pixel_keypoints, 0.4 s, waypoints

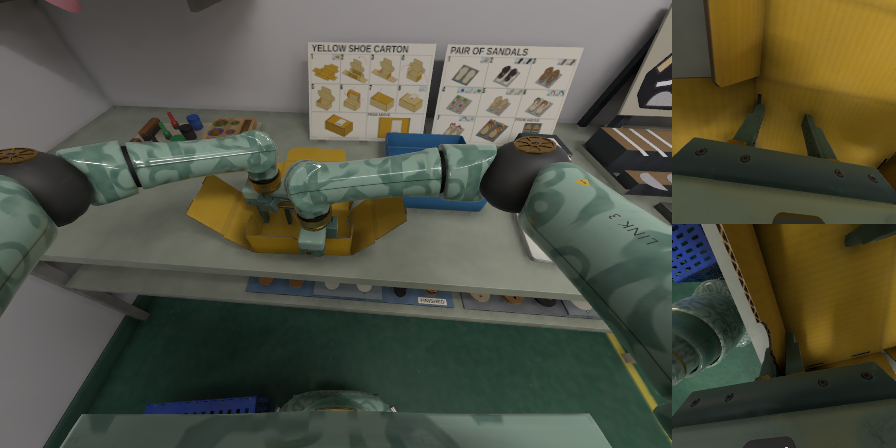R -41 60 542, 1 59 81, 8 -80 59, 6. L -156 -15 620, 0 62 79, 100 6 -5, 53. Base. Head 0 52. Camera 494, 0 -62 -79

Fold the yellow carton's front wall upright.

R479490527482547513483530522 L431442510456493507428491509 E501500
